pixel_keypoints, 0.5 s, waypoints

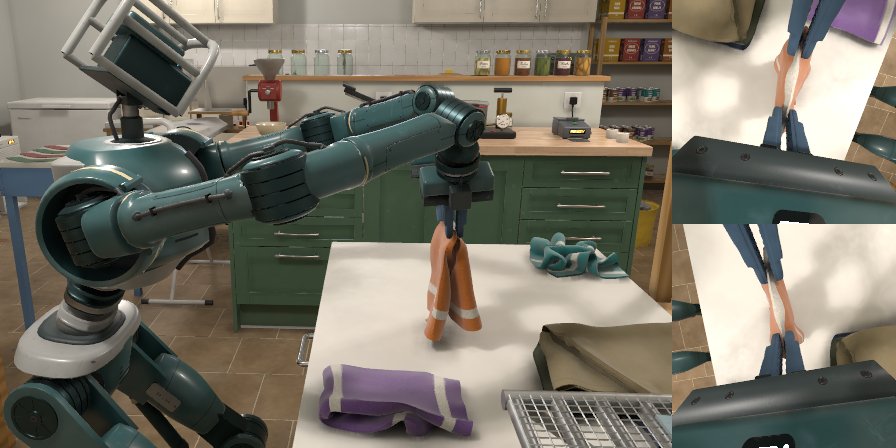R 201 9 1040, 9 77 64, 100 -9 -3, 6. L 202 -18 1127, 10 99 -3, -99 10 4, 8. Base. Camera 1312, 0 -96 -28

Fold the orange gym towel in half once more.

R624419511614505510627504510 L605386509606482509617480510 B491488500
